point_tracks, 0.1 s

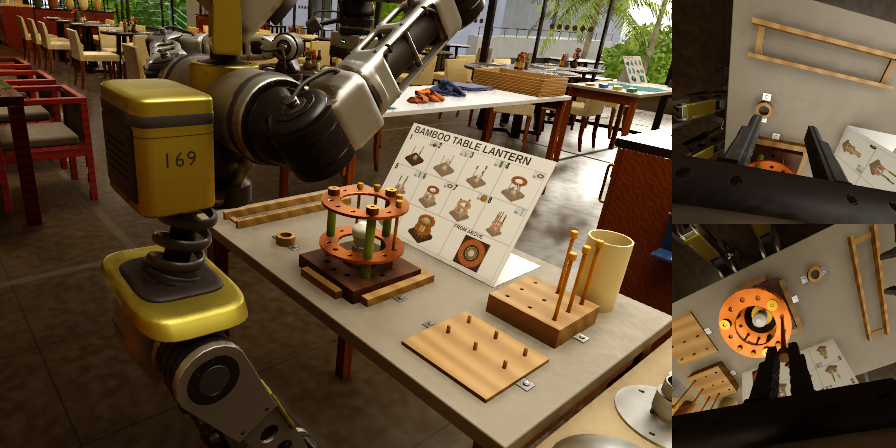R 27 -258 1056, -8 91 41, -48 -39 78, 12. L -121 -209 1253, -6 92 38, 79 -19 59, 51. Base. Camera 1297, 7 -92 -38
0: (353.7, 33.5, 1.007)
1: (352.1, 97.6, 1.043)
2: (344.2, 94.4, 1.068)
10: (286.0, 85.6, 1.207)
11: (297.0, 135.1, 1.274)
12: (272.0, 137.9, 1.232)
base: (0.000, 0.000, 0.000)

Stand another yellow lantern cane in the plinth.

0: (354.6, 47.1, 1.018)
1: (351.5, 109.5, 1.059)
2: (346.6, 107.3, 1.075)
10: (286.1, 85.7, 1.208)
11: (297.1, 135.2, 1.275)
12: (272.1, 138.0, 1.233)
